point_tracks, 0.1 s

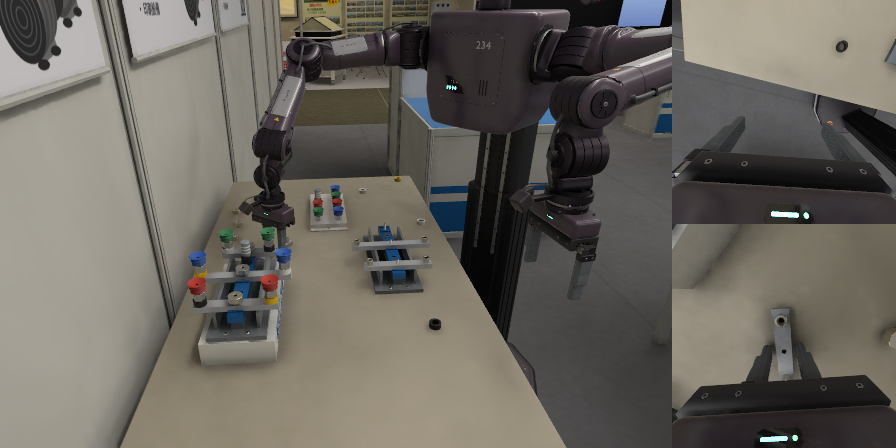R -163 61 1239, 2 90 44, -83 -23 51, 35. L 365 82 776, 2 90 44, -20 -42 88, 110. Base. Camera 609, -2 -90 -44
0: (271.3, 204.9, 1.187)
1: (282.5, 248.2, 1.225)
2: (267.1, 243.0, 1.253)
10: (564.7, 206.6, 0.724)
11: (528.5, 253.0, 0.834)
12: (576.3, 292.8, 0.719)
base: (0.000, 0.000, 0.000)

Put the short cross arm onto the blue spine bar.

0: (271.1, 204.8, 1.187)
1: (277.4, 246.5, 1.234)
2: (271.8, 244.6, 1.244)
10: (564.7, 206.6, 0.724)
11: (528.5, 253.1, 0.834)
12: (576.3, 292.8, 0.719)
